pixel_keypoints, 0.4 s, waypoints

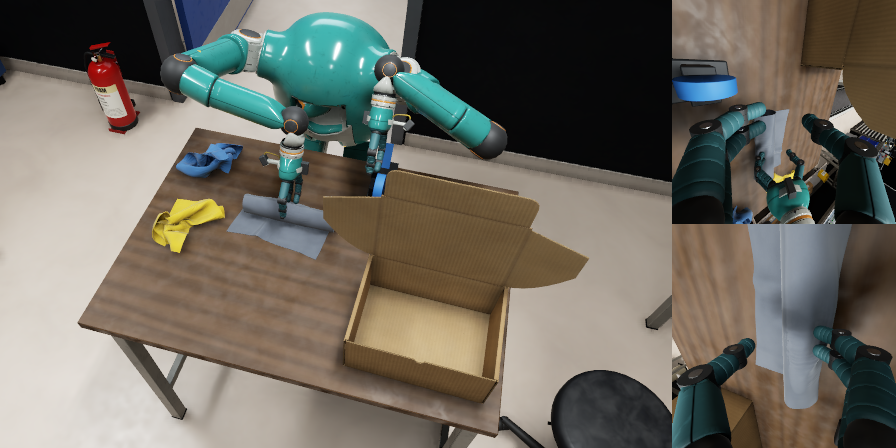R -127 -49 1423, -11 84 53, 22 -50 84, 65, tips 0 -41 145, 12 40 147, -12 41 146. L 89 -142 1343, -16 95 26, -20 23 -95, 40, tips 0 29 146, 12 -28 147, -12 -28 147. Base. Camera 1184, 1 -60 -80

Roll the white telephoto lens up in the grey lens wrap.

R454410500446481503456461498t500500500i500499500m500500500 L543342500t500500500i500500500m500500500 B500500500
